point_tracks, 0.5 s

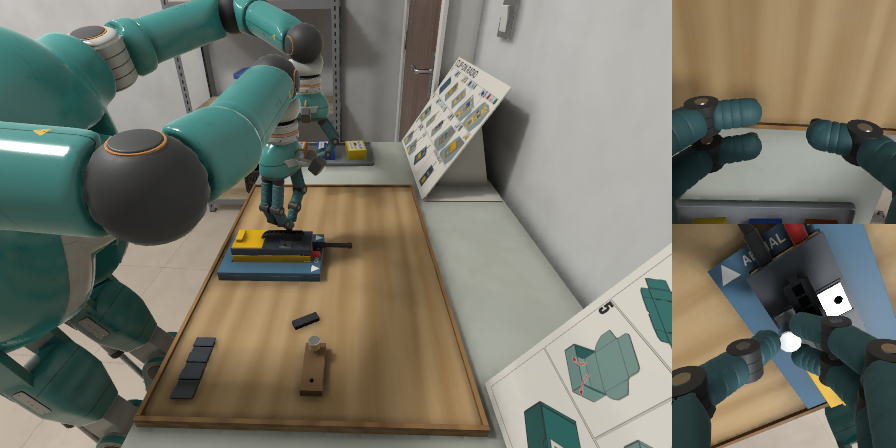R -86 -12 657, 2 84 54, -49 48 -73, 6, tips 0 -11 145, 12 12 146, -12 12 147. L -58 -151 825, 1 84 54, -100 -1 4, 25, tips 0 21 129, 12 -20 131, -12 -20 130. Base. Camera 430, -2 -84 -54
0: (281.0, 153.7, 0.592)
1: (291.5, 212.9, 0.666)
2: (283.2, 219.5, 0.648)
3: (0.000, -0.011, 0.145)
4: (0.012, 0.012, 0.146)
5: (-0.012, 0.012, 0.147)
10: (306.5, 103.2, 0.761)
11: (299.8, 156.9, 0.826)
12: (319.3, 156.9, 0.825)
13: (0.000, 0.021, 0.129)
14: (0.012, -0.020, 0.131)
15: (-0.012, -0.020, 0.130)
base: (0.000, 0.000, 0.000)

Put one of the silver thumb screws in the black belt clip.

0: (281.1, 154.0, 0.590)
1: (293.2, 216.7, 0.654)
2: (282.2, 216.8, 0.655)
3: (0.000, -0.005, 0.143)
4: (0.012, 0.009, 0.145)
5: (-0.012, 0.007, 0.145)
10: (306.5, 103.2, 0.761)
11: (299.7, 157.0, 0.826)
12: (319.4, 157.0, 0.824)
14: (0.012, -0.021, 0.130)
15: (-0.012, -0.021, 0.130)
